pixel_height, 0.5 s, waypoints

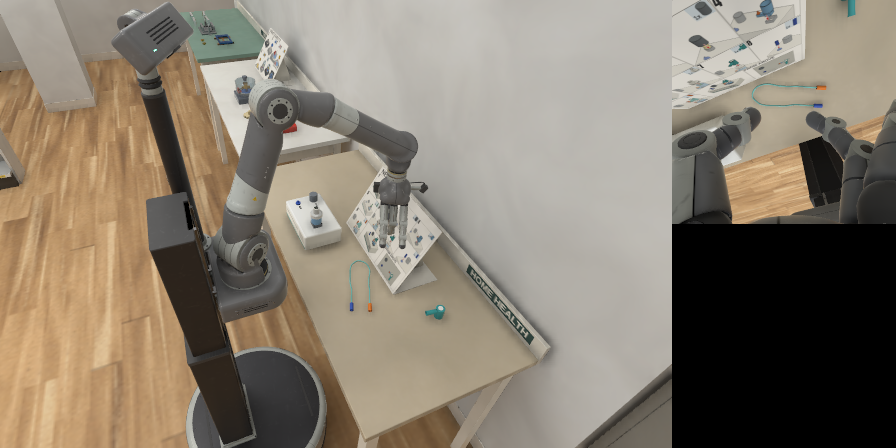R 200 877 986, 0 100 -4, -4 -4 -100, 53, tips 0 -40 176, 30 121 161, 0 37 178, -30 125 157. Base. Camera 1169, 2 67 74, 100 -3 0

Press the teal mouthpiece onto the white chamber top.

R428239312500500500501t500500500i500504496m500500500r500500500 B500500501
